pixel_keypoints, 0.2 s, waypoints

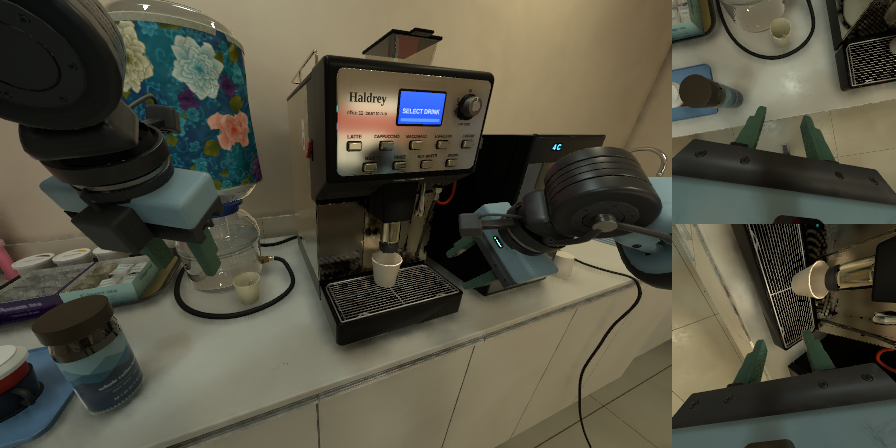R 228 78 402, -17 53 83, -22 -84 49, 50. L -180 44 270, -10 68 73, 99 15 0, 49. Base. Head -17 22. Camera 434, 0 -93 -38

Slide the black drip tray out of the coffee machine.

R681515500 L295430500 B495469502
